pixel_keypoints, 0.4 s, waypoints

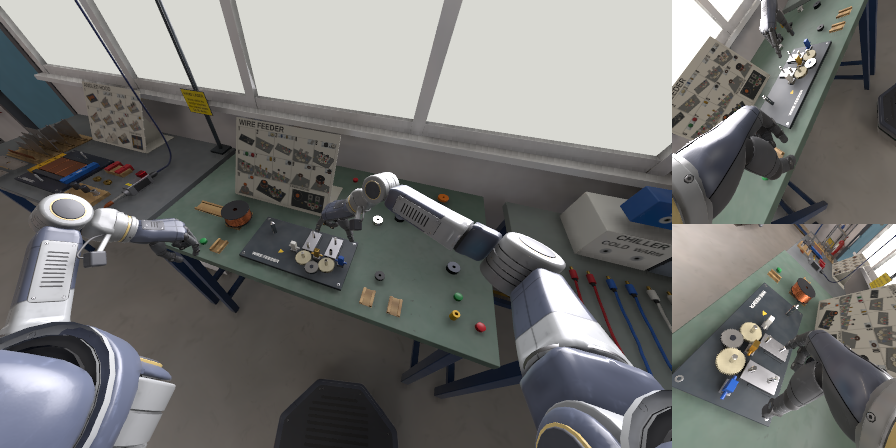R -5 30 703, 0 66 75, -93 -27 24, 68, tips 15 -9 124, 18 104 124, 6 45 84, -10 41 66, -22 39 59. L -400 84 600, 0 66 75, -84 41 -35, 11, tips 14 -28 124, 15 -66 125, 6 -43 74, -10 -40 66, -21 -40 59. Base. Head 6 49. Camera 640, 0 -66 -75

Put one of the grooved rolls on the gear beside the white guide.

R497471497513519496484505499t500497499i498502500m500499491r500500499l500500499 L325502500343550497359540502t500500500i500500500m500500500r500500499l500500500 E500500
